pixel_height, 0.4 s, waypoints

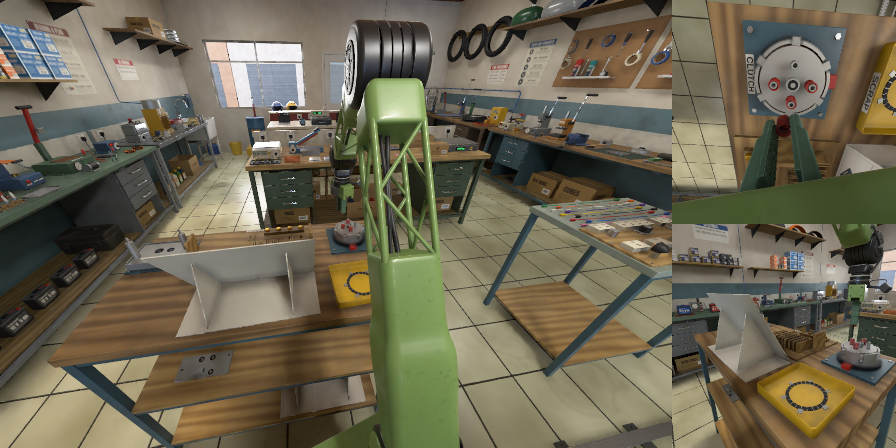R 24 478 848, 0 100 0, 46 1 -89, 17. Base. Head -22 32. Camera 623, 0 54 84, 100 0 0

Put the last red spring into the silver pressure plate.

R355215127500535500493 B500500500
